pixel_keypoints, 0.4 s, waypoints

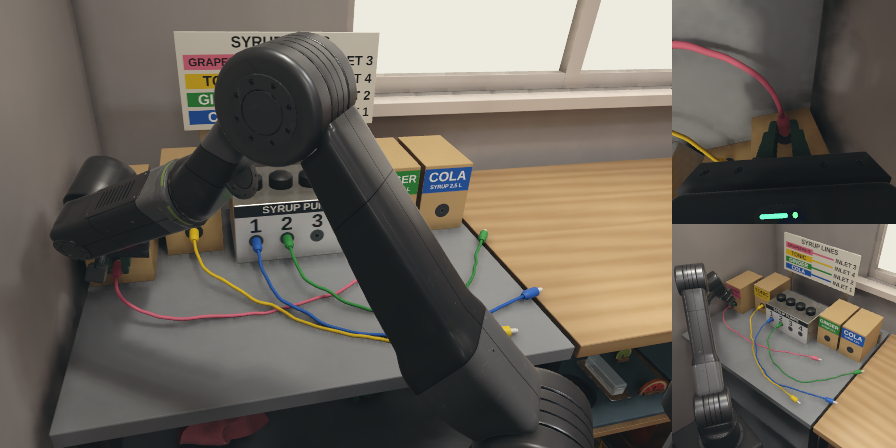R -376 72 861, -27 53 81, -95 -4 -30, 17. Camera 575, 5 -86 -51

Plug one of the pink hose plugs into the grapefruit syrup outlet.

R277503510288557506276556512
